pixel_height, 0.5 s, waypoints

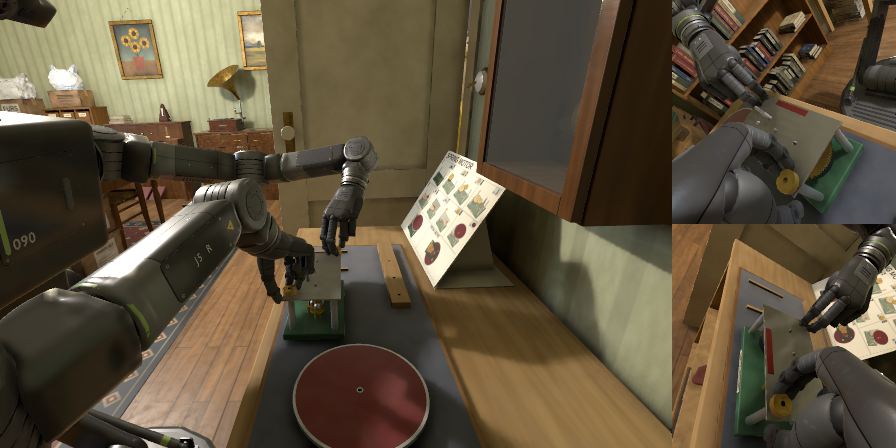R -102 313 514, 2 100 5, 44 -5 90, 33, tips 15 25 124, 24 71 126, 7 75 127, -10 40 66, -21 39 59. L -8 313 698, -1 100 -4, 45 4 89, 31, tips 15 -26 124, 24 -72 126, 6 -71 126, -10 -41 66, -22 -39 59. Base. Camera 431, -1 35 94, 100 3 0

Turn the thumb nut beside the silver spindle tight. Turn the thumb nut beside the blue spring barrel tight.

R294284117499501500494t501501500i499496500m499493498r500500500l500500500 L330249116501500500495t500500500i500505499m500504499r500501500l500500500 B500500500
